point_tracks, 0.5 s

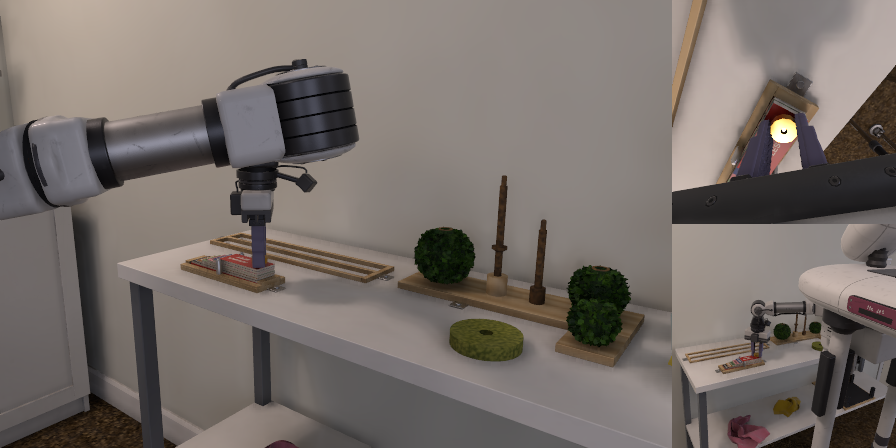R -131 57 970, -1 98 22, 7 22 -97, 25. Base. Camera 1105, 0 -97 -23
0: (257.0, 187.2, 0.944)
1: (259.2, 252.9, 0.992)
2: (257.5, 260.3, 0.948)
base: (0.000, 0.000, 0.000)

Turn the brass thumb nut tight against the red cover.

0: (257.2, 187.4, 0.944)
1: (263.5, 255.7, 0.977)
2: (253.6, 257.7, 0.964)
